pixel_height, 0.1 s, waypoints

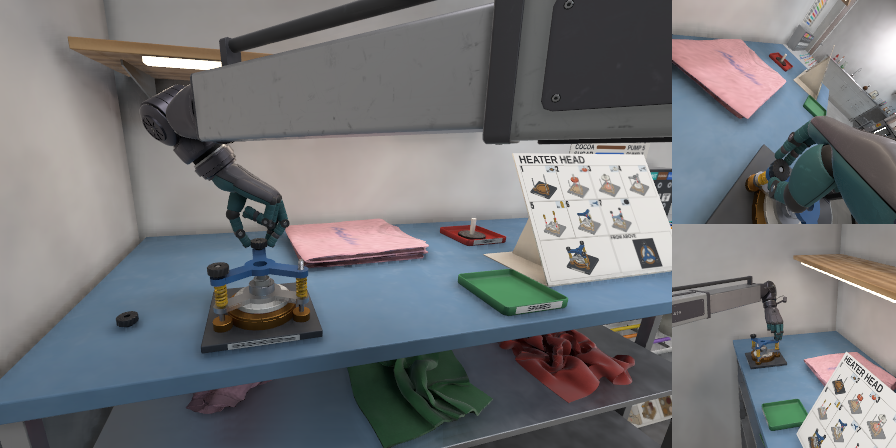R -132 175 528, 0 100 0, 95 0 32, 25, tips 15 27 122, 24 65 123, 6 67 123, -8 28 65, -17 31 56. Base. Camera 291, 1 26 96, 100 -2 0

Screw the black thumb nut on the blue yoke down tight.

R258237118500431501505t500497500i500503500m500503500r500500502l500500502 B500500500
